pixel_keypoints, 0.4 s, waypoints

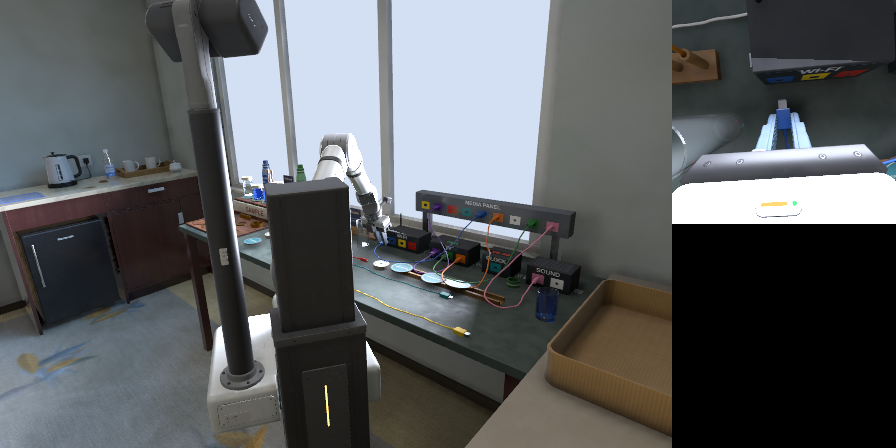R 185 69 1642, 32 79 52, 70 18 -69, 19. Base. Camera 615, -6 -95 -30

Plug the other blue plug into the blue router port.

R537490501542525499548528504 B500500500
